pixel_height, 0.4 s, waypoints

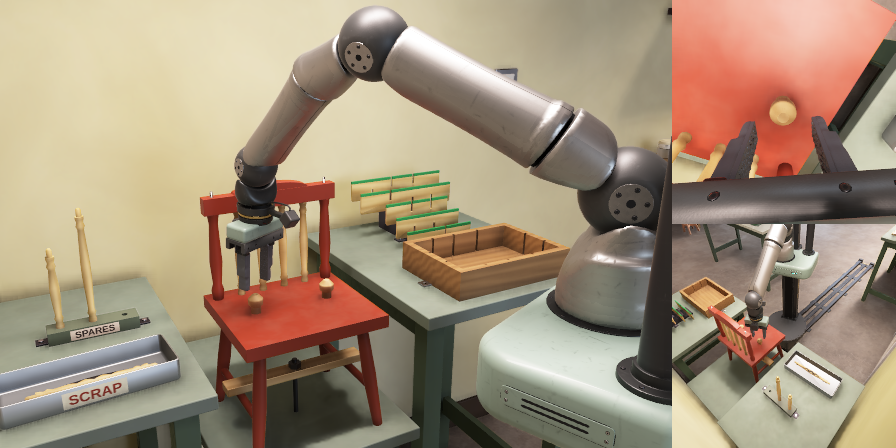R -158 467 1121, -6 100 4, -56 0 -83, 50. Base. Camera 585, 0 30 95, 100 1 0

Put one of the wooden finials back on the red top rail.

R254294083500500501497 B500500500
